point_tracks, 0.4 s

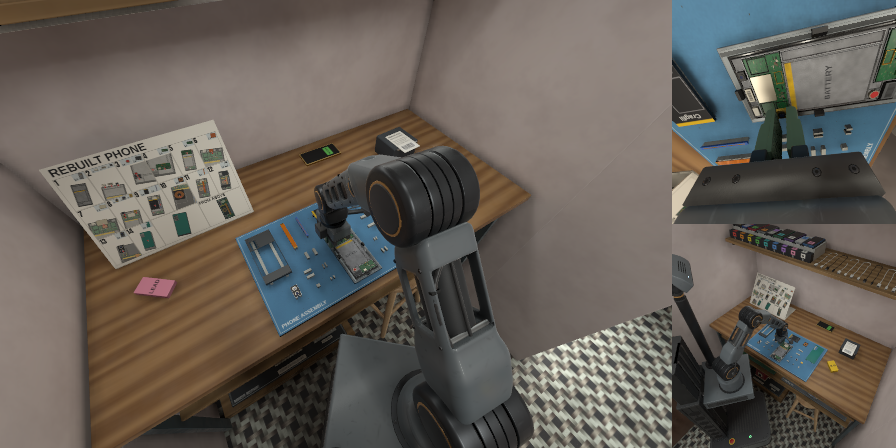R -8 47 778, 0 60 80, 51 69 -52, 10. Base. Head 10 53. Camera 696, 0 -61 -80
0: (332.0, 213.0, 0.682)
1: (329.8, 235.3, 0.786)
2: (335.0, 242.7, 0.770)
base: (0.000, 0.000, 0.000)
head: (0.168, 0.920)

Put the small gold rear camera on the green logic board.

0: (332.1, 215.5, 0.689)
1: (330.2, 237.5, 0.793)
2: (334.8, 244.1, 0.779)
